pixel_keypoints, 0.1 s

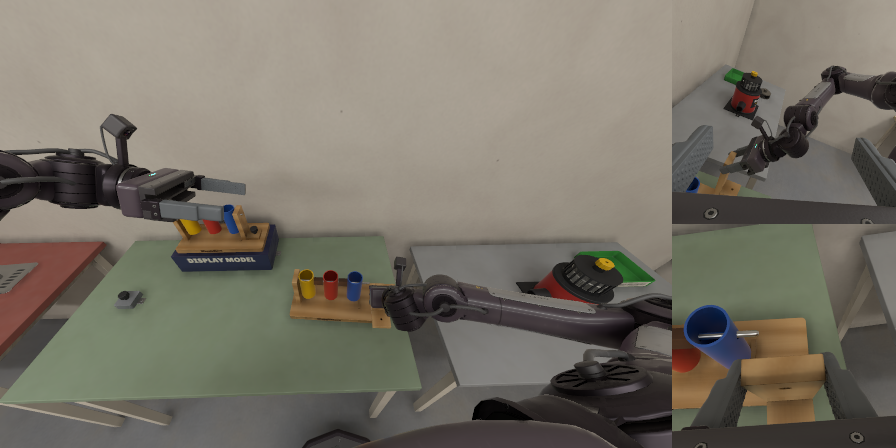R 142 191 662, 2 10 99, 100 2 -2, 56. L -174 -40 367, 98 11 16, 10 42 -90, 110. Base. Camera 798, 0 -74 -68

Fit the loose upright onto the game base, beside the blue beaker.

R561607518536595508557592519 L310447500377484500403445500
